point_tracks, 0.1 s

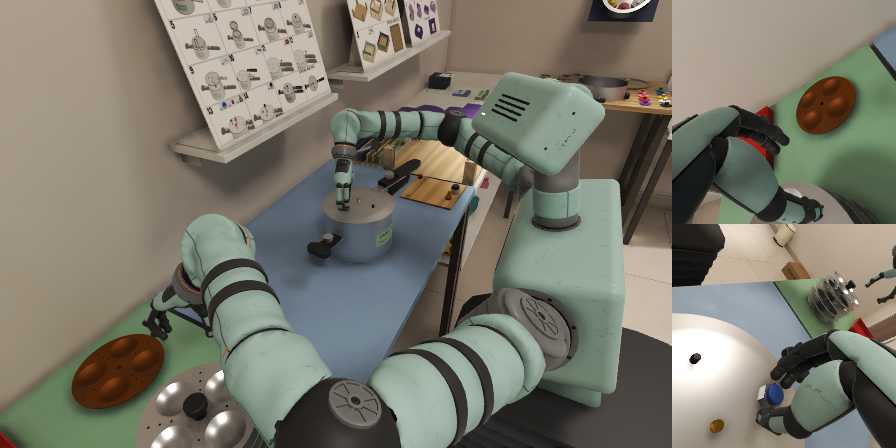R 26 -56 1017, 5 83 56, -25 55 -80, 27, tips 12 19 104, 20 58 105, 6 59 105. L -235 168 609, 5 83 56, 99 1 -10, 59, tips 12 -4 104, 18 -75 105, 3 -76 105. Base. Camera 685, -5 -83 -56
0: (342.9, 160.1, 0.950)
1: (346.9, 197.4, 1.036)
2: (342.8, 206.6, 0.998)
3: (0.012, 0.019, 0.104)
4: (0.020, 0.058, 0.105)
5: (0.006, 0.059, 0.105)
10: (163.5, 272.0, 0.542)
11: (210.5, 330.5, 0.605)
12: (162.5, 328.7, 0.613)
13: (0.012, -0.004, 0.104)
14: (0.018, -0.075, 0.105)
15: (0.003, -0.076, 0.105)
base: (0.000, 0.000, 0.000)

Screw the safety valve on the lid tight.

0: (342.2, 157.2, 0.946)
1: (342.4, 194.5, 1.035)
2: (346.5, 204.6, 0.990)
3: (0.012, 0.016, 0.104)
4: (0.020, 0.062, 0.105)
5: (0.006, 0.063, 0.105)
10: (162.7, 272.5, 0.542)
11: (209.9, 330.9, 0.605)
12: (162.0, 329.1, 0.613)
13: (0.012, -0.003, 0.104)
14: (0.018, -0.076, 0.105)
